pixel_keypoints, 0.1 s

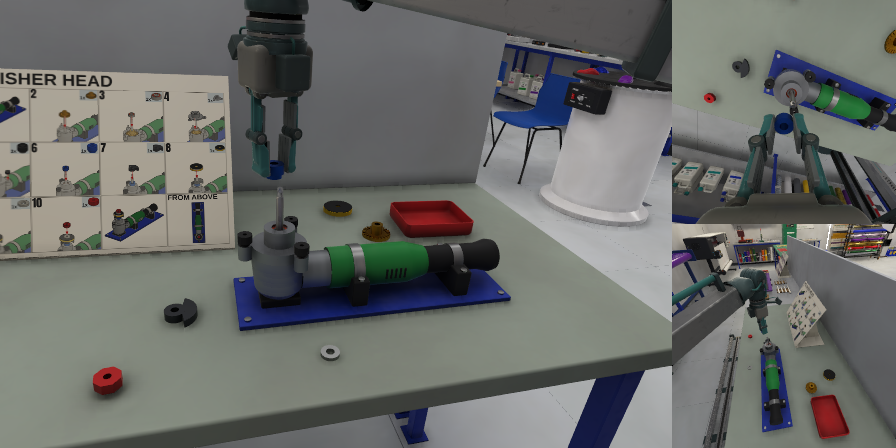R -75 -78 569, -7 90 44, 79 -22 57, 23. Base. Camera 403, 7 -90 -44

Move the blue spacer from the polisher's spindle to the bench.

R409265404395436414425428413 B500500500
